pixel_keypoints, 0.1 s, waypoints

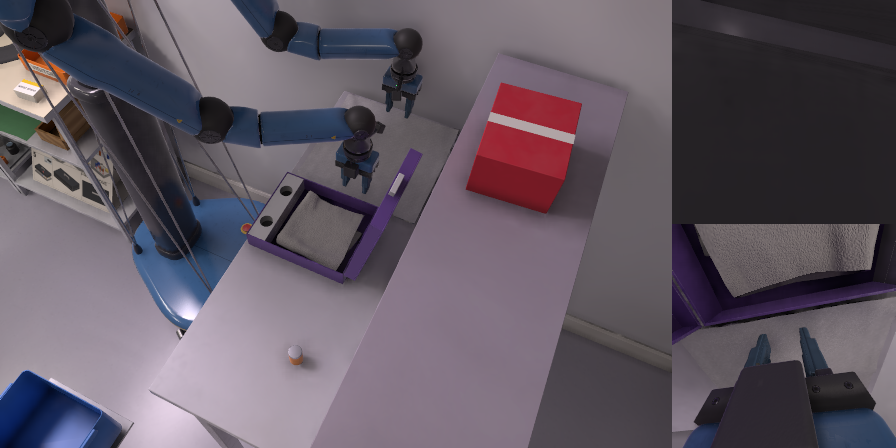R 51 -103 1435, 0 54 84, -90 -36 23, 44. L 175 -320 1572, 0 54 84, 90 36 -24, 44. Base. Camera 1195, -1 -54 -84

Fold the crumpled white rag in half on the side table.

R520404518530455516509442516 L566293516572345515551334515 B500499500
